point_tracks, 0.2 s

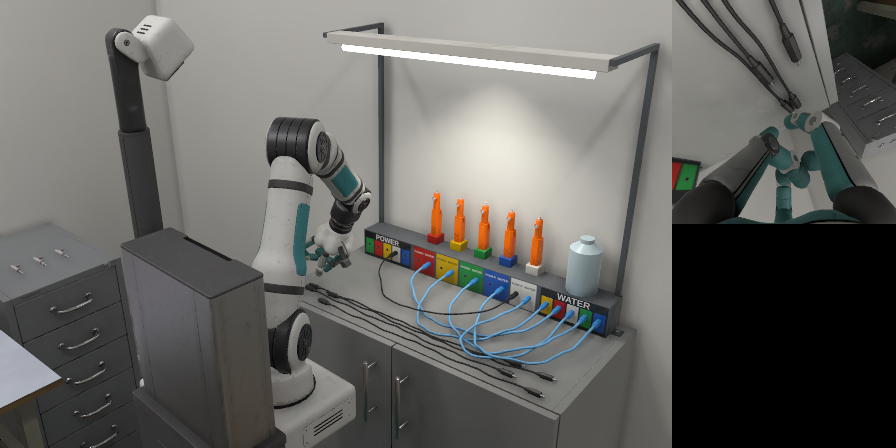R -37 117 1793, -31 74 60, -74 -58 34, 39, tips 0 28 100, 13 -5 146, 16 22 108, -16 22 108, -14 -5 146. Base. Camera 875, -3 -92 -39
0: (335.1, 234.2, 1.721)
1: (329.2, 274.2, 1.783)
2: (312.8, 260.6, 1.803)
3: (0.000, 0.028, 0.100)
4: (0.013, -0.005, 0.146)
5: (0.016, 0.022, 0.108)
6: (-0.016, 0.022, 0.108)
7: (-0.014, -0.005, 0.146)
base: (0.000, 0.000, 0.000)

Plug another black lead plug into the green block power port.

0: (334.5, 234.4, 1.722)
1: (328.1, 274.6, 1.782)
2: (311.2, 261.3, 1.800)
4: (0.013, -0.004, 0.146)
5: (0.016, 0.022, 0.109)
